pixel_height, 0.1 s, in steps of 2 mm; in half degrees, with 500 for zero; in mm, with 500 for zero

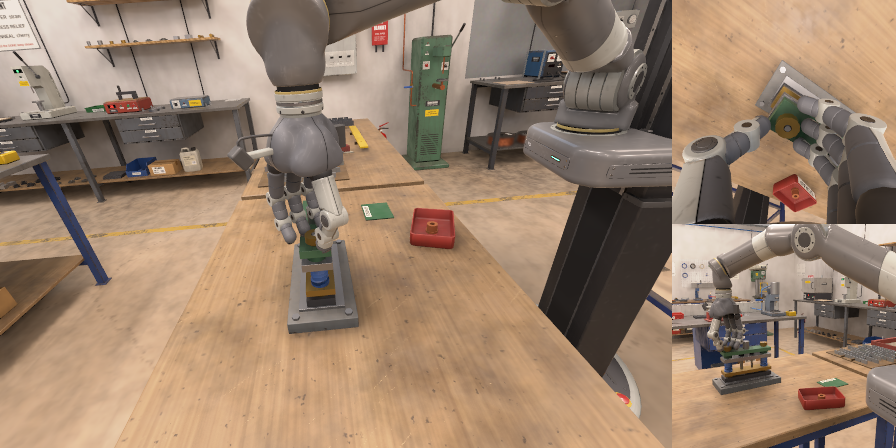R -50 238 415, -1 100 0, -57 0 82, 38, tips 0 -29 175, 30 24 177, 0 32 179, -30 24 177. Camera 1261, -3 48 88, 100 7 0

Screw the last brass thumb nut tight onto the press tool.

R313229512500500500501t500495501i500507501m500500500r500507501
